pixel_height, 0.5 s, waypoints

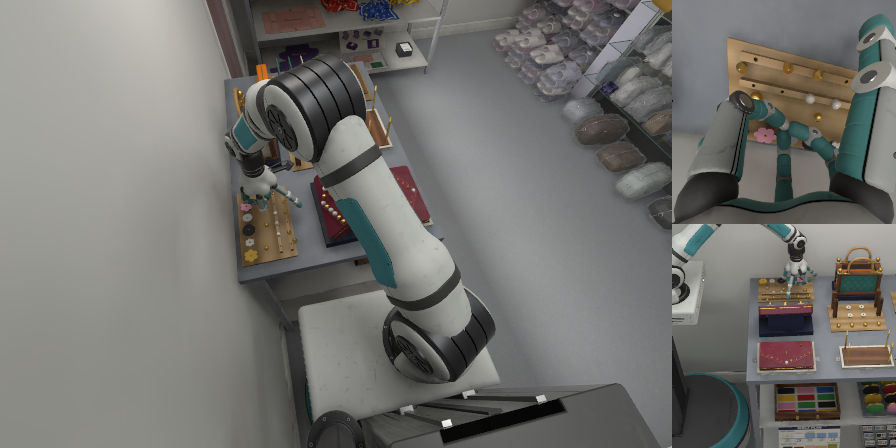R -220 770 526, 0 100 0, -47 0 -88, 9, tips 0 -12 132, 104 -34 136, 8 10 132, -8 10 132, -103 -33 137. Base. Head -12 60. Camera 824, 0 87 50, 100 0 0

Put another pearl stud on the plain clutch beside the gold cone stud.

R279177159499505500498t500501499i498501502m499499499r501499499l500500500 B500500500
